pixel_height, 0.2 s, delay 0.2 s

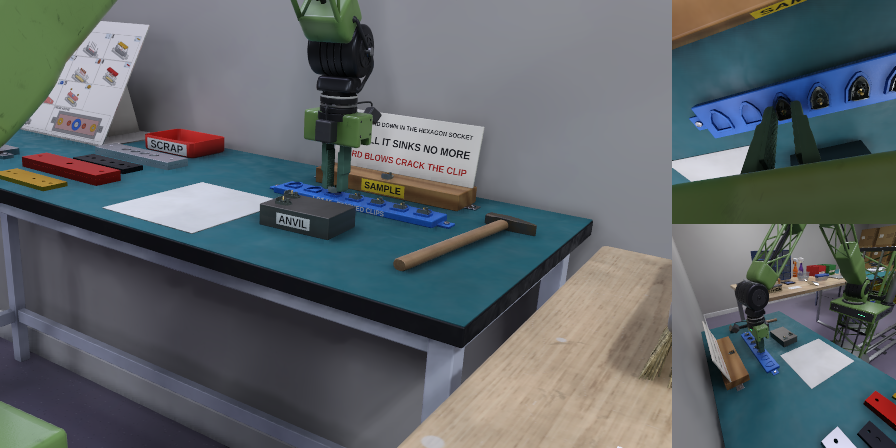R 12 318 1212, 0 100 0, 83 0 -56, 19. Camera 338, 1 30 95, 100 -5 0

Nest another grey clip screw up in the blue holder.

R334191017502502498498
